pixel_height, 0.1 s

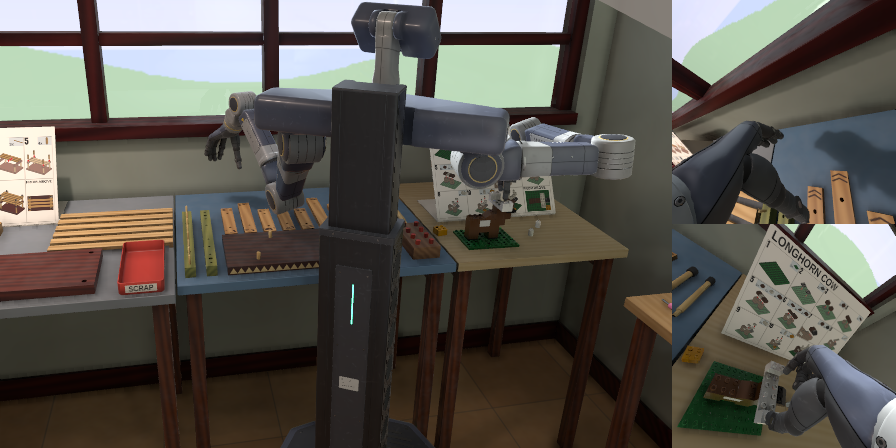R 509 648 1794, 0 100 -1, 6 1 100, 40, tips 15 9 124, 15 84 125, 6 43 74, -10 40 66, -21 39 60. L -323 637 1974, 0 100 0, 68 0 -73, 96, tips 15 12 123, 21 -106 124, 4 -106 125, -13 -107 122, -28 -104 102. Base. Camera 804, 1 39 92, 100 -3 0

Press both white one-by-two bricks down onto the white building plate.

R501190157500481500502t500500500i500502500m500500499r500501499l500500500 L227160167500500500500 B500500500
